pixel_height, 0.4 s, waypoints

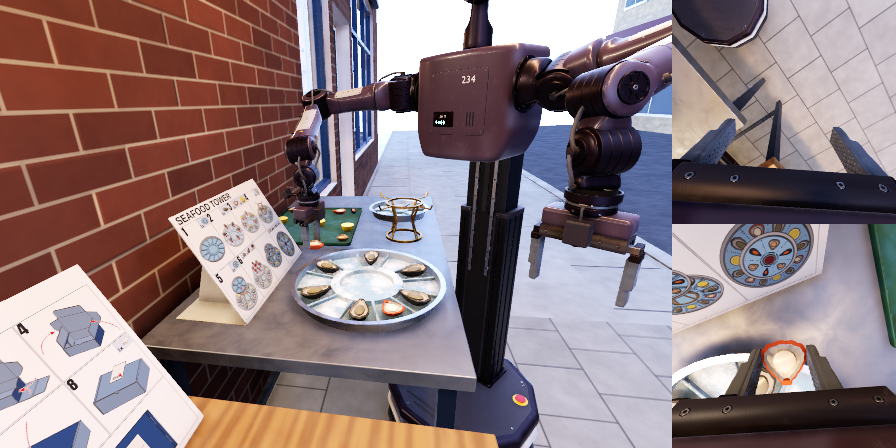R -95 400 1006, 0 100 0, 48 0 88, 50. L 367 286 488, 0 100 0, 63 0 -77, 110. Base. Camera 482, -2 33 95, 100 5 0

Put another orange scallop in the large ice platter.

R310254083499475500494 L574282196500500500500 B500500500
